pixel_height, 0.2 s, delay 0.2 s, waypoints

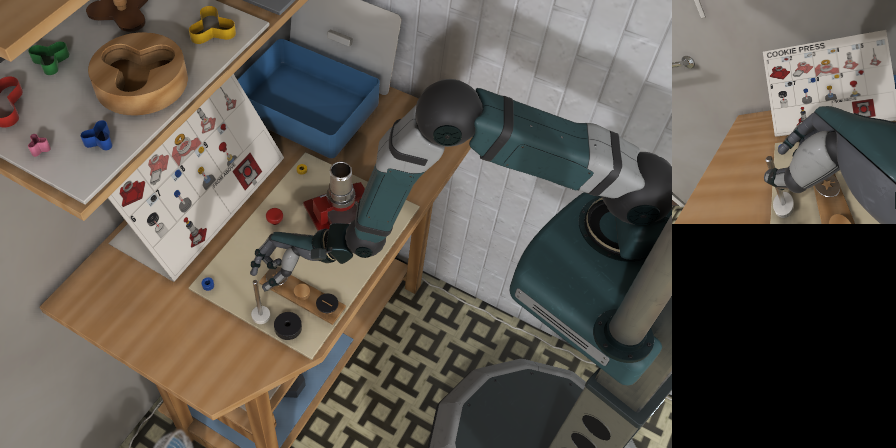R -157 1281 811, -61 64 -46, -60 0 80, 15, tips 15 25 125, 15 68 126, 6 44 74. Base. Camera 1426, -1 81 59, 100 1 0

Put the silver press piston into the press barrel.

R256282135500499500501t500500500i500500500m500500500 B500500500
